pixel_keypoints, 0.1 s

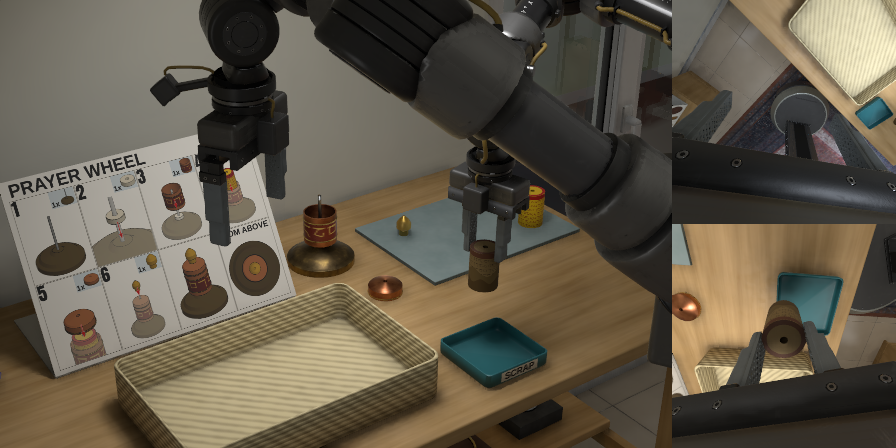R 223 35 1671, 1 88 47, 77 29 -57, 44. L -94 -16 1210, 1 88 47, 44 -42 79, 110. Base. Camera 982, -1 -88 -47

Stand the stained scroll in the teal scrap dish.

R657475489637574488667591491 L407323500 B500500500
